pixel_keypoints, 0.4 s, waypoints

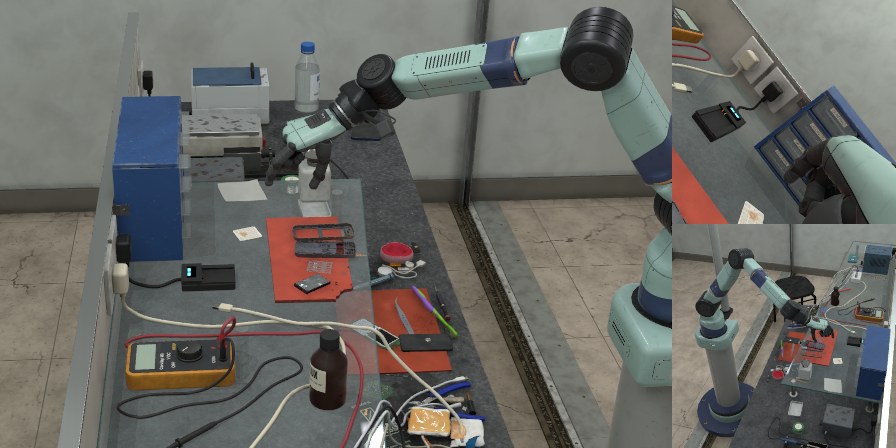R -77 -76 1980, -32 81 49, -87 -5 -49, 49, tips 15 3 124, 15 91 125, 6 44 74, -10 40 66, -22 39 59. Camera 1022, 3 -87 -49

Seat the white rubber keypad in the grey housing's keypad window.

R425406531422497523383483529t500499500i500500500m500500500r500500500l500500500
